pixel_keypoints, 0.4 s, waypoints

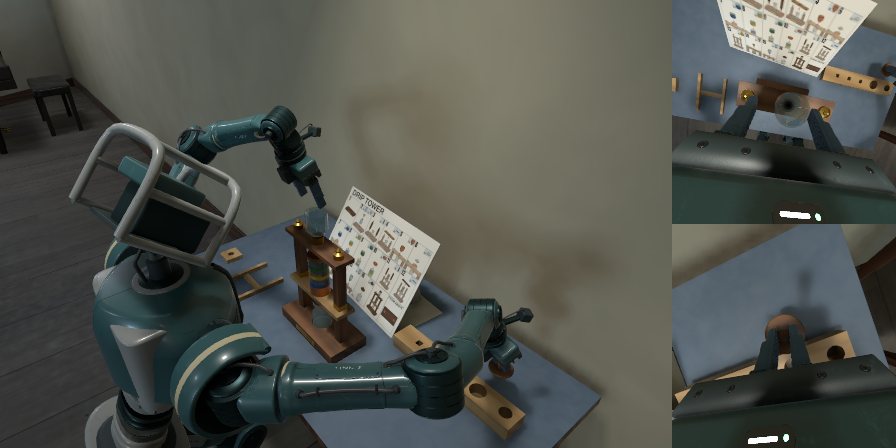R 389 325 1047, 41 67 62, 45 44 -78, 16. L -60 -67 1085, 30 70 65, 60 40 -70, 71. Base. Camera 924, -3 -86 -51

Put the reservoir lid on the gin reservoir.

R615605491623643491629650504 L427364560455431557437414554 B500500500
